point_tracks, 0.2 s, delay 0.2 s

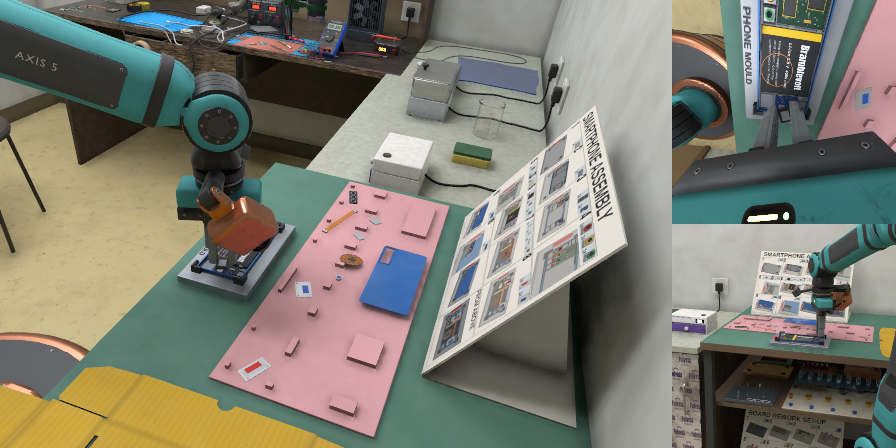R -170 45 766, -9 83 55, 99 4 9, 17. Camera 523, 9 -83 -55
0: (218.9, 183.2, 0.700)
1: (209.4, 252.8, 0.764)
2: (234.6, 253.7, 0.768)

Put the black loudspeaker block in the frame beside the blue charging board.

0: (206.6, 178.8, 0.715)
1: (199.9, 244.8, 0.785)
2: (220.6, 250.4, 0.778)
